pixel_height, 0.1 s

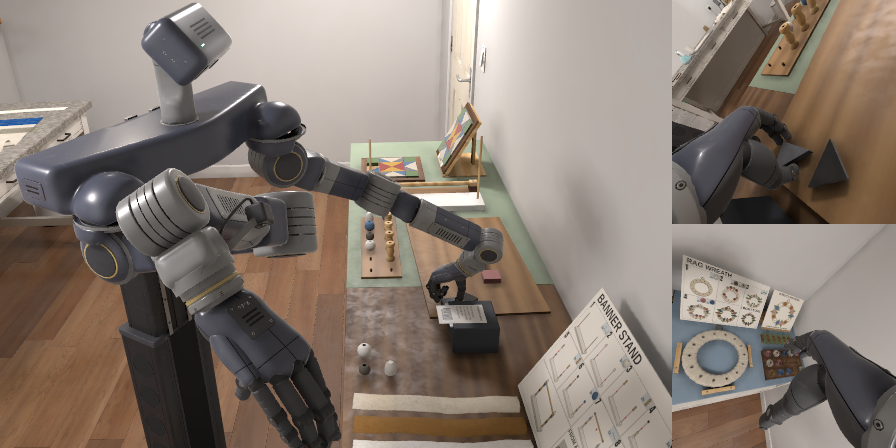R -73 471 502, 3 100 -2, 80 -3 -60, 96, tips 15 -12 123, 21 106 124, 4 106 125, -13 107 122, -28 104 102. L 259 980 1443, 0 100 0, 80 0 -60, 36, tips 15 -21 124, 24 -72 125, 7 -73 125, -10 -41 66, -22 -39 59. Base. Camera 1009, -2 46 89, 100 4 0

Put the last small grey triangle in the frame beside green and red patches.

R283410537t500500500 L447298029500500500498t500498500i500502500m500502500r500500500l500500500 B500500500
